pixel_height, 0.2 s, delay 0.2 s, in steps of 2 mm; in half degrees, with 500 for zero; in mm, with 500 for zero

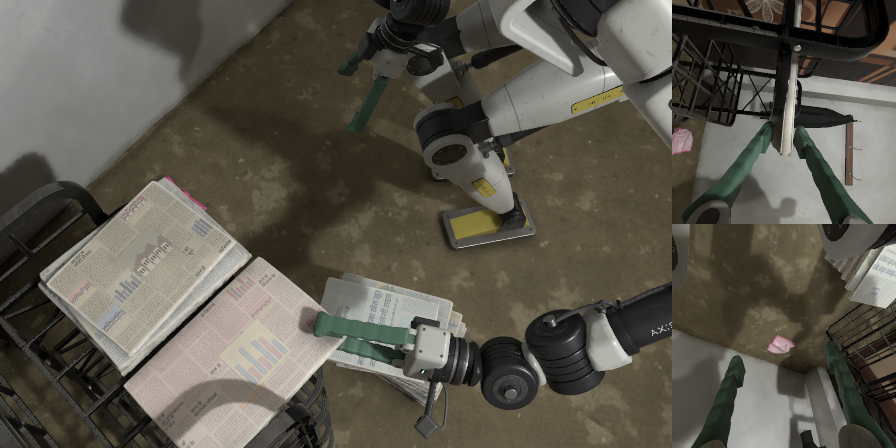R 23 928 747, -43 90 -6, 13 0 -99, 124. L -21 798 244, -98 -5 21, 6 -100 3, 31. Camera 1407, -1 89 45, 100 1 0

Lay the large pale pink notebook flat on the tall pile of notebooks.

R351097239 L324330304500500500469
